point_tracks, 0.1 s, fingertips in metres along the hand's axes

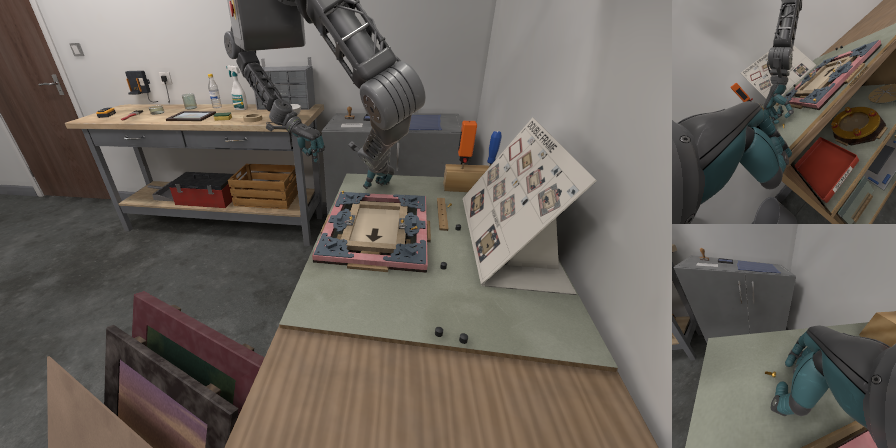R 131 -136 1240, -24 64 73, 73 -38 57, 16, tips 17 25 106, 17 68 108, 6 44 75, -10 40 66. L -76 -241 1304, 31 89 33, -77 3 64, 0, tips 21 -44 80, 17 -48 125, 6 -44 75, -10 -40 66. Base. Camera 1392, -5 -85 -52
0: (383.6, 158.2, 1.153)
1: (368.6, 186.2, 1.230)
2: (375.4, 183.0, 1.250)
3 thumb: (0.017, 0.025, 0.106)
4 index: (0.017, 0.068, 0.108)
5 middle: (0.006, 0.044, 0.075)
6 ring: (-0.010, 0.040, 0.066)
10: (303.8, 126.3, 1.264)
11: (312.7, 158.5, 1.310)
12: (316.6, 157.7, 1.298)
13 thumb: (0.021, -0.044, 0.080)
14 index: (0.017, -0.048, 0.125)
15 middle: (0.006, -0.044, 0.075)
16 ring: (-0.010, -0.040, 0.066)
base: (0.000, 0.000, 0.000)

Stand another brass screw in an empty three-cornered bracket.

0: (383.6, 158.0, 1.153)
1: (368.7, 186.0, 1.231)
2: (375.4, 182.8, 1.251)
3 thumb: (0.017, 0.026, 0.106)
5 middle: (0.007, 0.044, 0.074)
6 ring: (-0.010, 0.040, 0.065)
10: (303.9, 126.3, 1.264)
11: (312.8, 158.4, 1.310)
12: (316.7, 157.6, 1.298)
13 thumb: (0.021, -0.045, 0.080)
14 index: (0.017, -0.047, 0.124)
16 ring: (-0.010, -0.040, 0.067)
